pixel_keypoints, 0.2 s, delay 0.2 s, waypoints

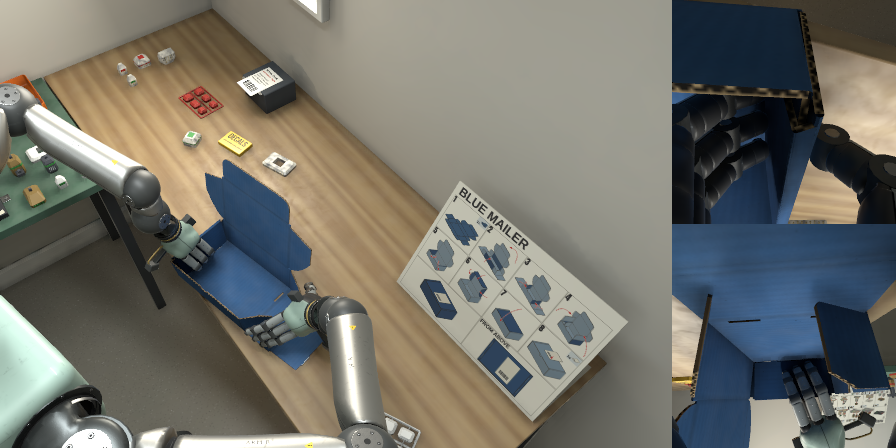R -117 194 1291, -53 9 84, -64 61 -47, 126, tips 0 -84 140, 23 77 145, 0 83 141, -23 88 137. L -336 70 1402, 18 38 91, -76 -54 37, 14, tips 0 14 142, 23 -19 145, 0 -17 146, -23 -16 145. Base. Camera 1200, 0 -60 -80

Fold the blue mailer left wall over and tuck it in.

R470626494469599496426662499t500507505i500497502m500492505r500489507 L333507507358538499362543501t500490497i500507499m500508498r500509498 B500500500
